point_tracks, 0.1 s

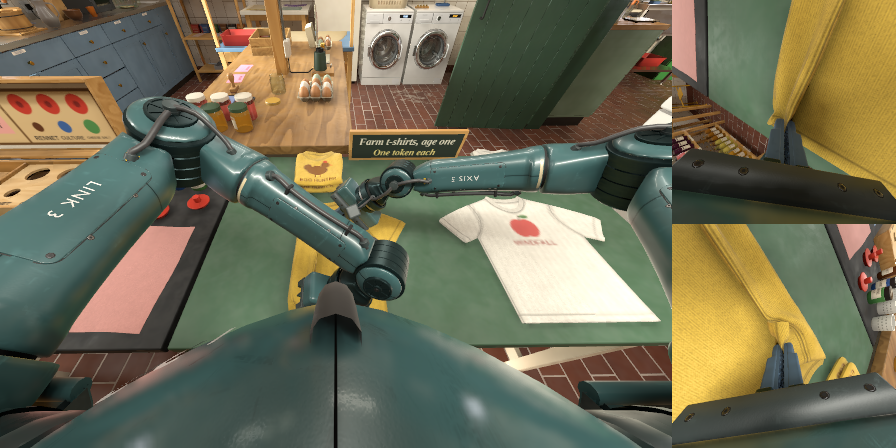R -17 -4 560, -66 40 64, -66 -71 -25, 3. L -58 171 421, -57 54 62, 82 35 45, 3. Base. Head 0 50. Camera 458, 0 -64 -77
0: (363.8, 199.1, 0.483)
1: (331.3, 224.6, 0.563)
2: (325.1, 218.1, 0.557)
10: (341.8, 291.9, 0.346)
11: (309.6, 314.9, 0.426)
12: (298.9, 312.8, 0.416)
base: (0.000, 0.000, 0.000)
head: (-0.001, 0.872)

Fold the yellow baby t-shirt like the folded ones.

0: (363.9, 199.8, 0.483)
1: (330.8, 224.3, 0.563)
2: (325.5, 218.6, 0.558)
10: (342.0, 292.3, 0.347)
11: (309.9, 315.2, 0.427)
12: (298.4, 312.9, 0.416)
